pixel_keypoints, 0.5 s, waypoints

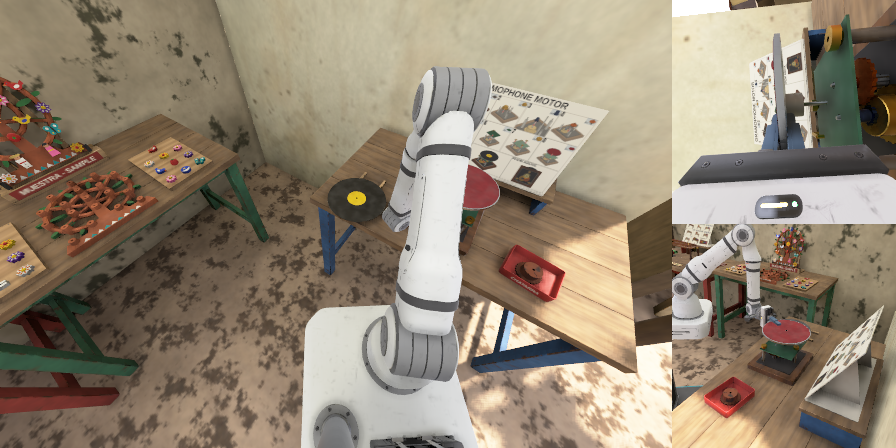R 380 -109 758, 87 -40 28, 0 58 81, 8. Base. Camera 740, 0 -58 -81

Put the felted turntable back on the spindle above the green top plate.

R585472507613449511610454500 B500500500
